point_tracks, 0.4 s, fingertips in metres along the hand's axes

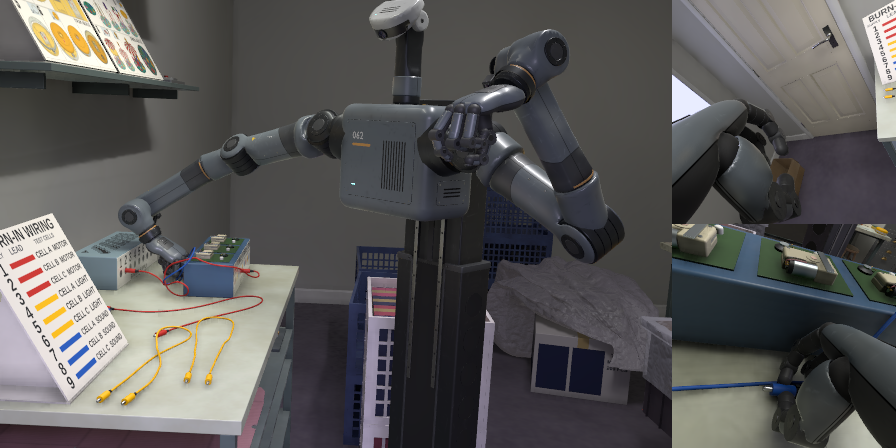R -451 153 2014, 2 88 47, 92 17 -35, 0, tips 16 35 107, 25 56 109, 6 45 65, -13 42 57. L 185 -89 1059, -21 98 4, 80 14 59, 10, tips 18 -28 107, 26 -65 109, 6 -44 75, -13 -40 67. Base. Camera 1307, 4 -99 -16
0: (171.8, 239.9, 1.958)
1: (174.1, 275.9, 2.017)
2: (180.0, 277.3, 2.010)
3 thumb: (0.016, 0.035, 0.107)
4 index: (0.025, 0.056, 0.109)
5 middle: (0.006, 0.045, 0.065)
6 ring: (-0.013, 0.042, 0.057)
10: (475.5, 84.7, 1.054)
11: (465.4, 165.4, 1.067)
12: (451.5, 161.6, 1.050)
13 thumb: (0.018, -0.028, 0.107)
14 index: (0.026, -0.065, 0.109)
15 middle: (0.006, -0.044, 0.075)
16 ring: (-0.013, -0.040, 0.067)
base: (0.000, 0.000, 0.000)

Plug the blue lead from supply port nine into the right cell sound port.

0: (170.7, 229.3, 1.954)
1: (173.1, 265.7, 2.013)
2: (179.0, 267.0, 2.006)
3 thumb: (0.018, 0.040, 0.105)
4 index: (0.025, 0.050, 0.106)
5 middle: (0.006, 0.045, 0.063)
6 ring: (-0.013, 0.043, 0.056)
10: (475.3, 84.6, 1.054)
11: (465.1, 165.3, 1.068)
12: (451.2, 161.4, 1.050)
13 thumb: (0.017, -0.028, 0.107)
14 index: (0.025, -0.065, 0.108)
15 middle: (0.006, -0.044, 0.074)
16 ring: (-0.013, -0.040, 0.066)
